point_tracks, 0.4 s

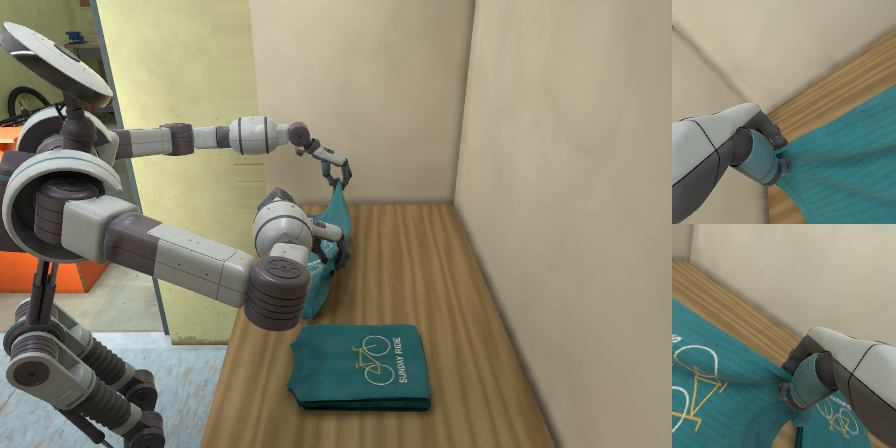R -13 115 1519, 16 86 48, 99 -16 -4, 2, tips 22 50 151, 29 73 154, 6 73 154. L 7 -151 2007, 14 87 48, -99 13 7, 2, tips 22 -51 152, 30 -73 155, 5 -72 154. Base. Camera 994, -1 -88 -48
0: (324.0, 227.2, 1.461)
1: (327.1, 262.5, 1.520)
2: (334.4, 261.4, 1.519)
3: (0.022, 0.050, 0.151)
4: (0.029, 0.073, 0.154)
5: (0.006, 0.073, 0.154)
10: (332.4, 156.0, 1.949)
11: (334.1, 184.8, 2.008)
12: (339.6, 184.1, 2.006)
13: (0.022, -0.051, 0.152)
14: (0.030, -0.073, 0.155)
15: (0.005, -0.072, 0.154)
base: (0.000, 0.000, 0.000)

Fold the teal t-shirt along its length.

0: (319.7, 207.1, 1.428)
1: (327.0, 243.3, 1.487)
2: (333.7, 241.7, 1.486)
3: (0.025, 0.073, 0.141)
4: (0.029, 0.054, 0.147)
5: (0.006, 0.064, 0.150)
10: (327.9, 139.5, 1.920)
11: (332.9, 169.0, 1.977)
12: (337.9, 167.9, 1.975)
13: (0.025, -0.075, 0.141)
14: (0.030, -0.053, 0.147)
15: (0.006, -0.065, 0.150)
